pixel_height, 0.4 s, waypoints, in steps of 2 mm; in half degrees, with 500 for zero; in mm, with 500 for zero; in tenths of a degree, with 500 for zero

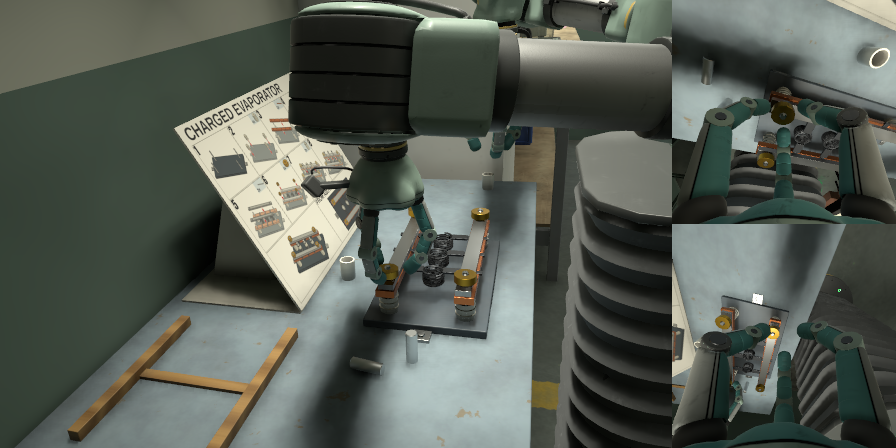R 225 270 907, -1 100 0, 83 0 -55, 36, tips 0 -26 147, 23 13 146, -22 13 147. L 42 359 694, 0 100 0, -49 0 87, 37, tips 0 26 146, 23 -13 147, -23 -14 147. Base. Camera 1289, -3 39 92, 100 8 0

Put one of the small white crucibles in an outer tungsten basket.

R506124509500556499501t500500500i500500500m500500500 L388263465500500500499t500500501i500500500m500500500 B500500500
